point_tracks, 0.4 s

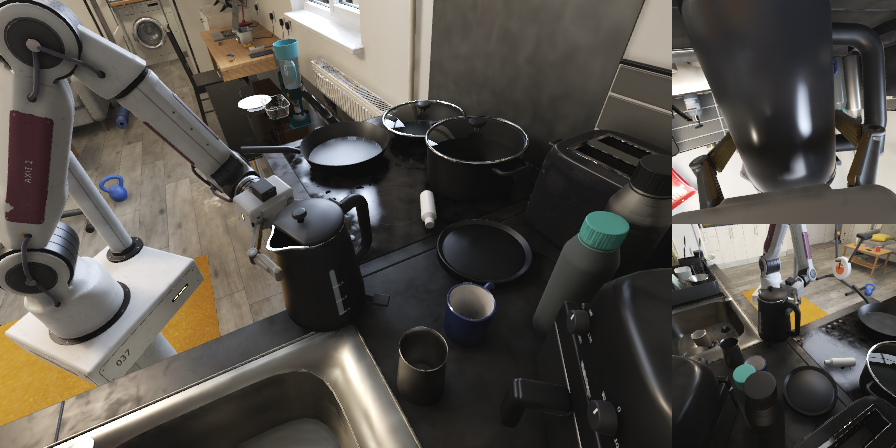R -31 43 597, 69 54 -48, 72 -51 46, 144. Camera 564, -12 -75 -65
0: (273.5, 211.1, 0.655)
1: (278.0, 276.8, 0.559)
2: (350.8, 223.4, 0.635)

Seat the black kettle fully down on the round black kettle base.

0: (275.0, 212.5, 0.653)
1: (289.9, 271.2, 0.567)
2: (344.7, 230.5, 0.624)
